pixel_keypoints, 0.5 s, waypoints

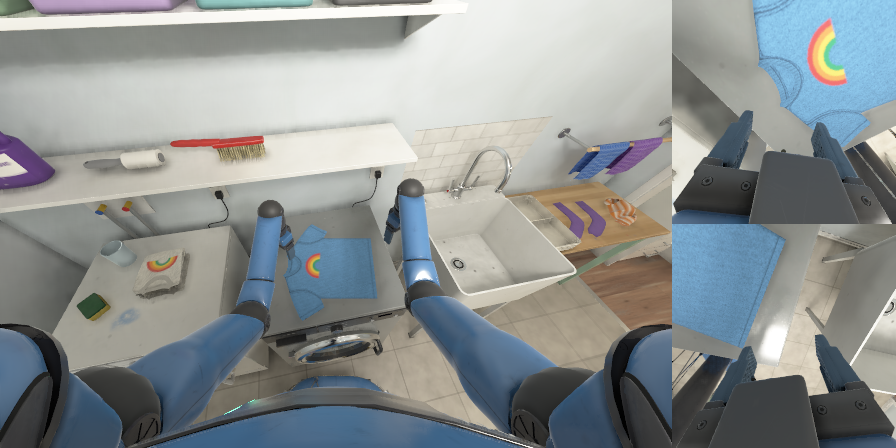R 227 40 854, 0 63 77, 81 -46 37, 75. L -204 103 875, 0 63 77, 80 46 -38, 75. Base. Camera 901, 0 -63 -77

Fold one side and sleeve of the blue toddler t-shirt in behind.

R556480516545522510555501518 L442505488453545484444523494 B500500500
